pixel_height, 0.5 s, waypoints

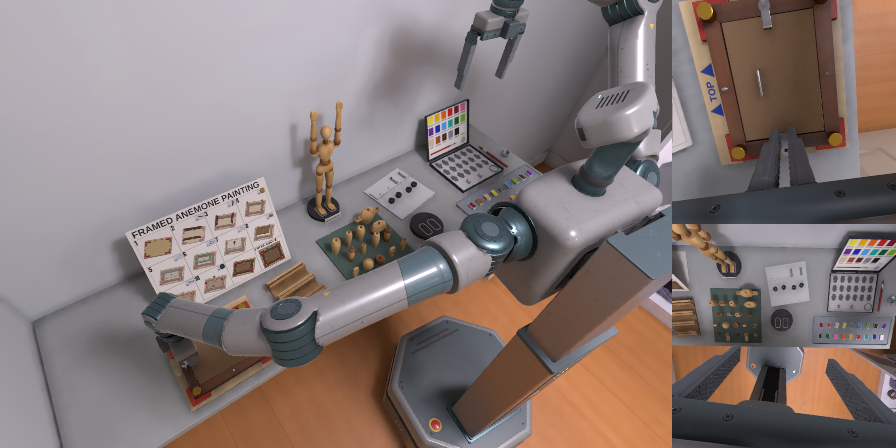R 402 532 966, 0 100 0, 89 0 46, 128. L -338 1071 423, 1 100 0, 57 0 -82, 11. Base. Camera 1132, 4 76 65, 100 -5 0

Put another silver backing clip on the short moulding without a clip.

R480077601 L192359046500500501489 B500500500
